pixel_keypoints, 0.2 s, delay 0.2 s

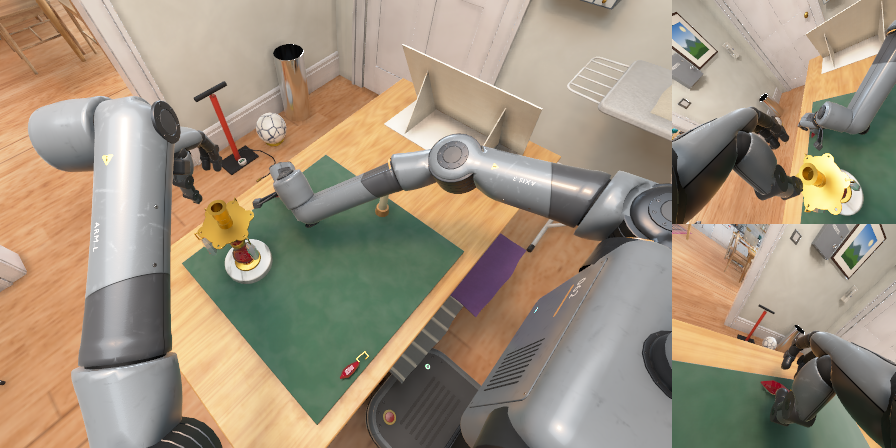R -159 -103 933, -7 35 93, -30 -90 32, 16, tips 17 23 107, 26 69 109, 6 44 74, -13 40 66. L -234 -79 559, 3 53 85, -15 84 -52, 57, tips 17 -10 123, 27 -83 125, 6 -83 124, -13 -40 67. Camera 762, -3 -54 -84

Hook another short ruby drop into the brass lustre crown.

R443422519449461516445442518t500500500i500500499m500500500r500500500 L336352500358460498376406503t500500500i500500500m500500500r500500500
